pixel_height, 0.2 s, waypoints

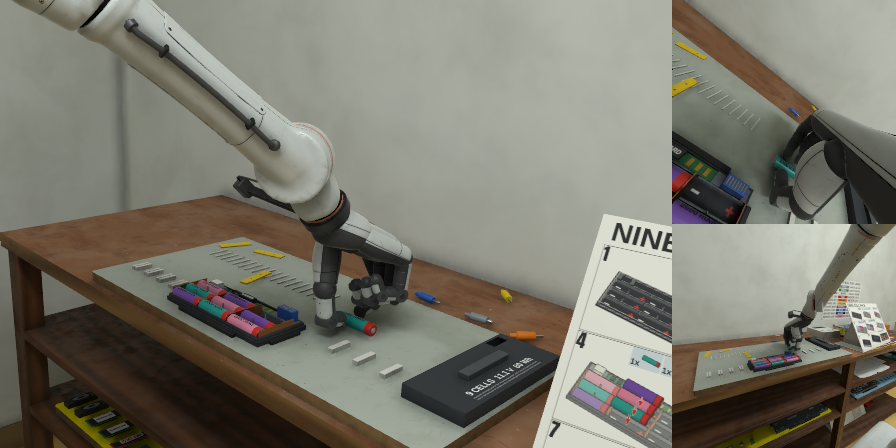R 42 417 940, 2 100 1, 69 -3 72, 10, tips 24 44 155, 25 90 157, 9 62 105, -14 57 93, -30 56 84. Base. Camera 437, 1 28 96, 100 -5 0

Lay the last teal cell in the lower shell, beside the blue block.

R350324019500500500493t500505500i501495500m500500500r500500500l500500499 B500500500
